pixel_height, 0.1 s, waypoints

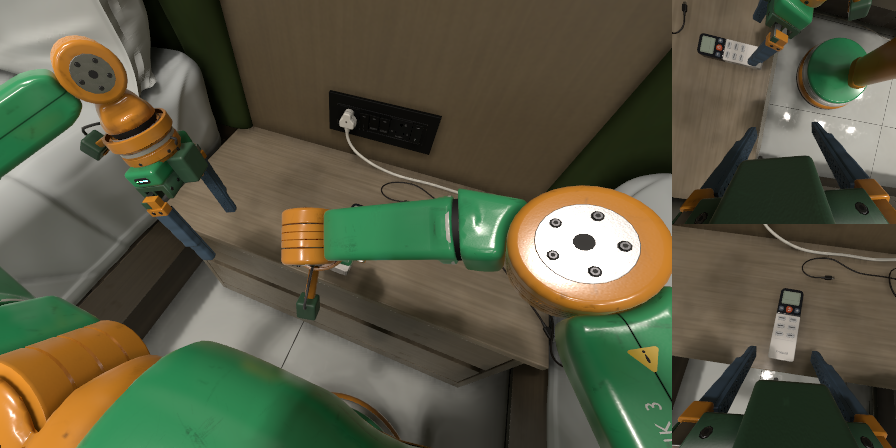R 4 440 264, 13 87 48, 95 3 -32, 80. L -176 361 250, 23 97 -11, -12 -8 -99, 80. Camera 537, 0 82 58, 100 0 0

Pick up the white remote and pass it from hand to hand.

R337249083498500500500 L218229167501499500500
